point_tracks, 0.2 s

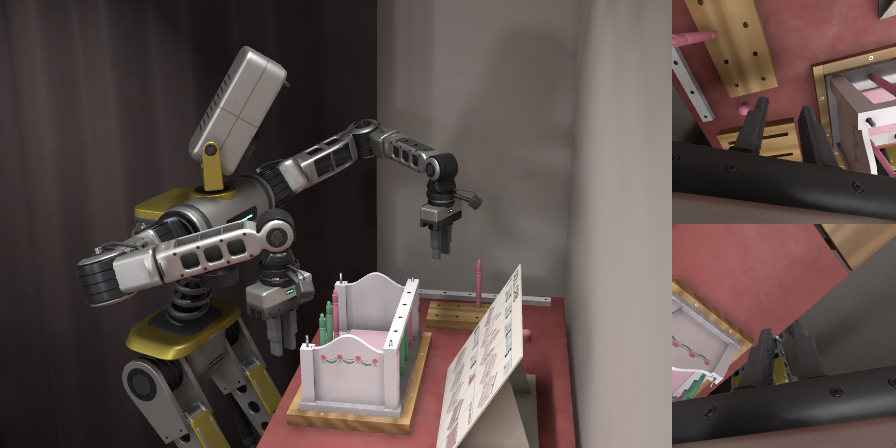R -90 207 1473, 4 94 33, -68 27 -68, 21. L 251 66 2058, 3 95 32, -63 27 -73, 32. Base. Camera 951, -3 -95 -32
0: (278.0, 279.4, 1.433)
1: (290.8, 339.5, 1.487)
2: (273.5, 348.2, 1.459)
10: (440.3, 202.6, 2.019)
11: (434.0, 253.6, 2.039)
12: (445.7, 247.3, 2.076)
base: (0.000, 0.000, 0.000)

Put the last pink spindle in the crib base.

0: (278.1, 279.3, 1.433)
1: (290.9, 339.4, 1.487)
2: (273.6, 348.1, 1.459)
10: (455.6, 200.8, 2.053)
11: (450.3, 251.1, 2.072)
12: (460.0, 244.4, 2.112)
